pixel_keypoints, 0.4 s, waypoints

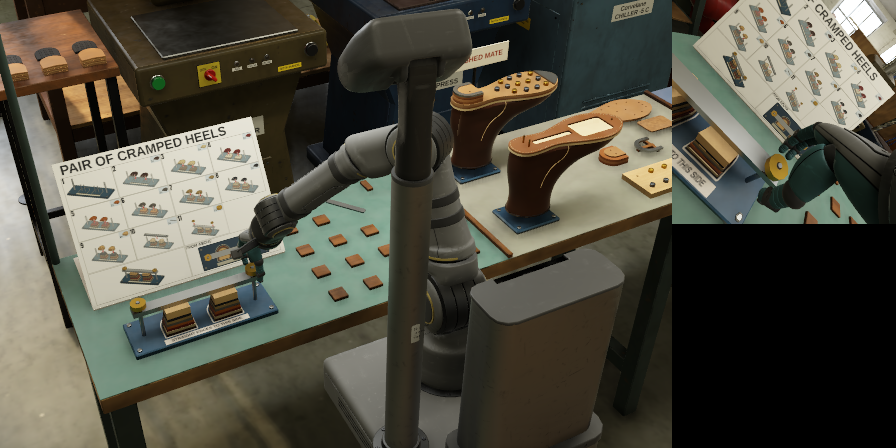R -162 86 1660, 1 81 59, -45 -52 73, 50, tips 13 8 104, 18 70 106, 3 71 105. Base. Camera 1133, -2 -81 -59

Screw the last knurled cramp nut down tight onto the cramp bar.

R410482506422572504408541507t500500500i500500500m500500500
